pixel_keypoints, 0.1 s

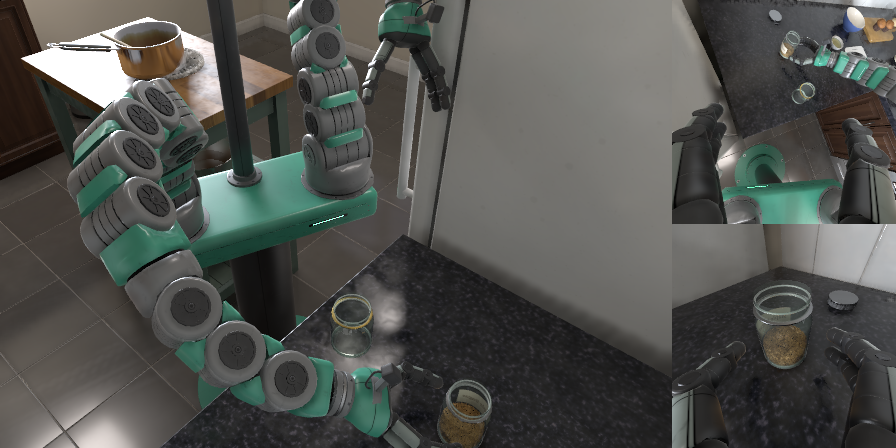R 148 271 755, 91 28 29, 4 66 -75, 90, tips 0 -52 146, 12 54 147, -12 54 147. L 115 -205 866, 4 100 4, -86 5 -51, 126, tips 0 75 145, 12 -74 147, -12 -74 147. Camera 1663, 0 -75 -66

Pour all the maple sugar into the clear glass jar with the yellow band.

R542763511608737508624838514t500499500i500496500m500496500 L567202500
